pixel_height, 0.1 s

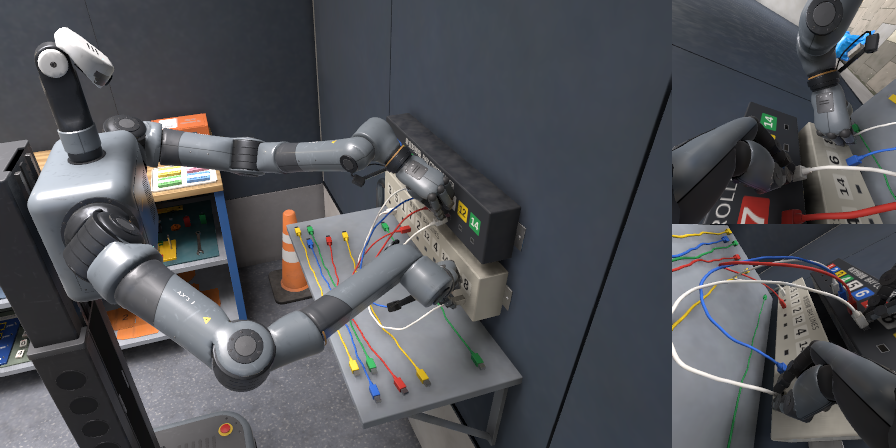R 226 749 824, 47 88 13, 5 -18 98, 0, tips 16 34 124, 24 51 124, 6 45 64, -13 42 57. L 208 584 919, 50 86 14, -56 20 80, 0, tips 14 -40 124, 24 -48 124, 6 -44 72, -13 -40 62. Base. Camera 870, -2 55 84, 100 4 0

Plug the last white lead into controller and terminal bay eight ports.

R450297121500500500500t502518494i499490496m500500500r500499500 L439212284501500501500t503494498i500504498m500500497r500499499 B500500500
